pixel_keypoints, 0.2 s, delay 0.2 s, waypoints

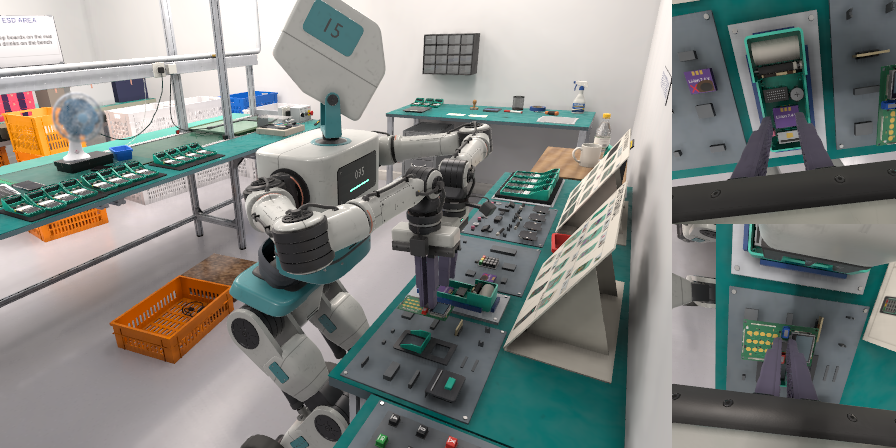R 196 162 988, 11 93 34, 85 9 -52, 8. L 267 127 1122, 3 92 39, -51 35 -78, 34. Base. Camera 1361, -3 -92 -39

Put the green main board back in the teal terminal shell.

R598505536595581532605582536 L631482539623558531632540544 B500500500
